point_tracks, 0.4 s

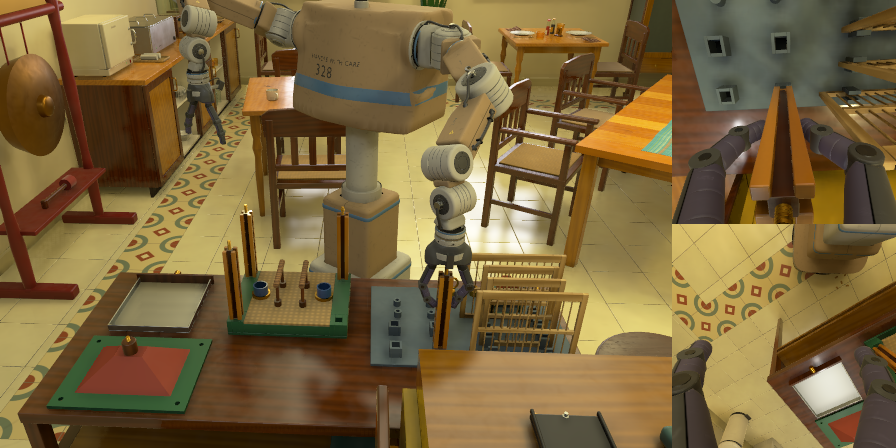R -372 -255 1615, 1 88 47, 78 29 -55, 126, tips 0 -74 146, 0 74 147. L 226 162 1190, 1 88 47, 100 2 -6, 24, tips 0 20 146, 0 -20 147. Base. Camera 854, -1 -88 -47
0: (199.0, 91.3, 1.558)
1: (187.6, 128.1, 1.655)
2: (221.4, 138.5, 1.575)
3: (0.000, -0.074, 0.146)
4: (0.000, 0.074, 0.147)
10: (447.4, 251.0, 1.134)
11: (453.4, 300.7, 1.188)
12: (432.4, 300.1, 1.191)
13: (0.000, 0.020, 0.146)
14: (0.000, -0.020, 0.147)
base: (0.000, 0.000, 0.000)

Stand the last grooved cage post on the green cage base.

0: (198.9, 91.3, 1.558)
1: (187.6, 128.1, 1.655)
2: (221.4, 138.5, 1.575)
10: (447.4, 248.4, 1.130)
11: (448.9, 298.3, 1.186)
12: (436.9, 298.0, 1.187)
13: (0.000, 0.013, 0.144)
14: (0.000, -0.011, 0.144)
